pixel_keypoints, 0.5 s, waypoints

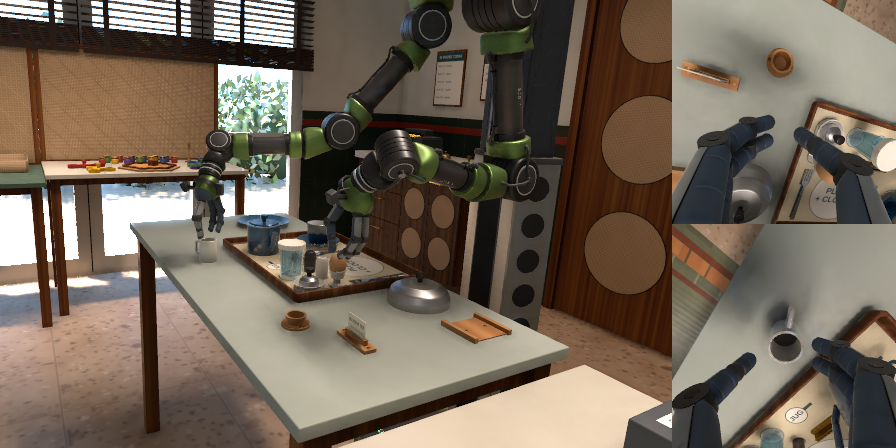R -355 16 1444, -5 97 23, 26 -21 94, 61, tips 0 -39 145, 12 38 147, -12 38 146. L 7 51 1097, -27 93 25, -66 -37 65, 21, tips 0 19 146, 12 -18 147, -12 -19 147. Base. Camera 448, 5 -97 -23

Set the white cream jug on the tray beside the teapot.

R372443500364513497380503503t500499500i500500500m500501500 L526466436503546434520554455t500500500i500500500m500500500 B500500500
